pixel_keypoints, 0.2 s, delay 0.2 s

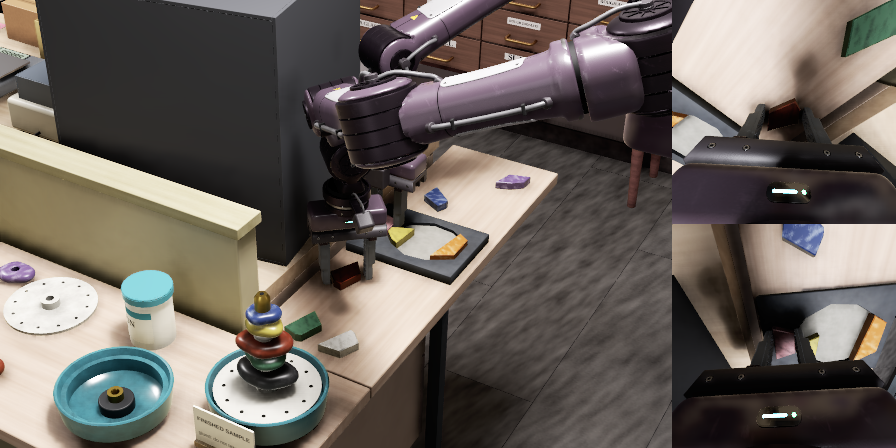R 83 -13 1800, 1 83 55, 85 28 -44, 29. L 17 73 1692, 1 84 55, -98 10 -14, 53. Base. Camera 1007, -1 -84 -55

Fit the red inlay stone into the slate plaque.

R552390500533479502568495498 L510470500490573501529566500 B500500500
